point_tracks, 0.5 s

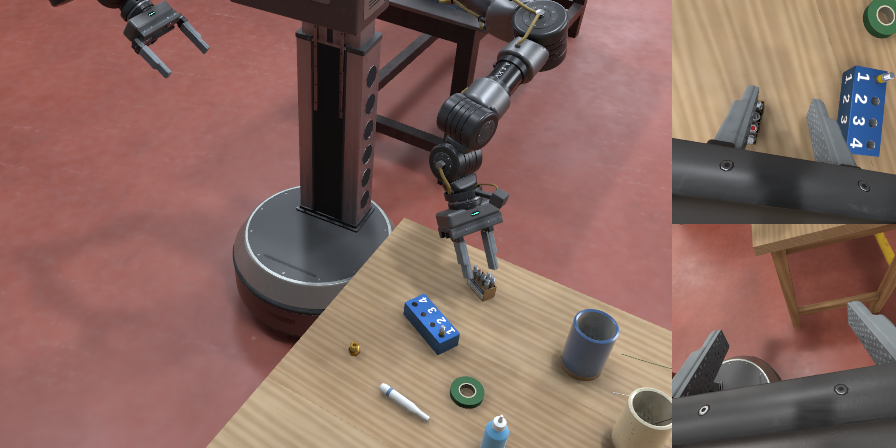R -317 -345 1500, 69 72 7, -53 57 -63, 110. L 268 81 1335, 25 95 18, -89 30 -34, 46. Camera 1057, 1 -73 -68
0: (142.7, 15.3, 1.491)
1: (203.4, 45.1, 1.541)
2: (162.3, 71.2, 1.458)
10: (465.2, 204.7, 1.314)
11: (464.4, 272.1, 1.324)
12: (493.4, 260.9, 1.347)

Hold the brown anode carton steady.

0: (142.5, 15.5, 1.491)
1: (203.2, 45.3, 1.541)
2: (162.1, 71.5, 1.458)
10: (470.1, 202.6, 1.354)
11: (470.5, 268.3, 1.359)
12: (498.9, 257.7, 1.381)
